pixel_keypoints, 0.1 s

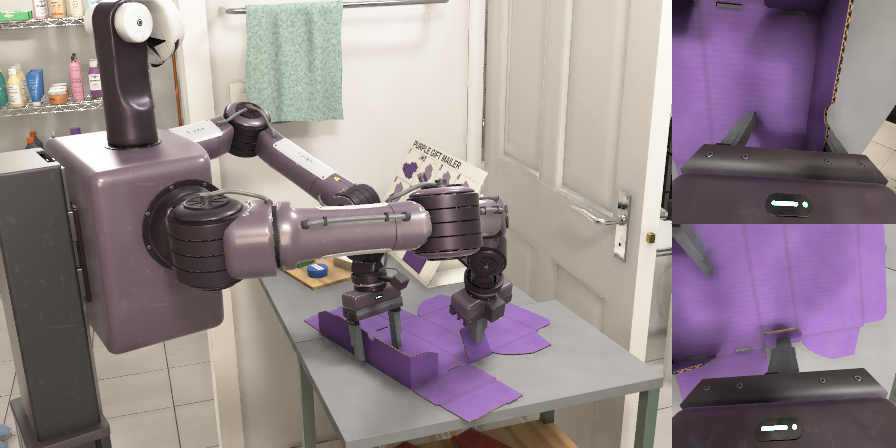R 267 208 1433, 4 77 64, 82 -39 42, 0. L 82 241 1476, 13 98 17, -82 21 -53, 80. Base. Camera 716, -4 -95 -32

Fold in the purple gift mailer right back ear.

R639591525628668515636662516 L533602503517702500561680503 B500500500
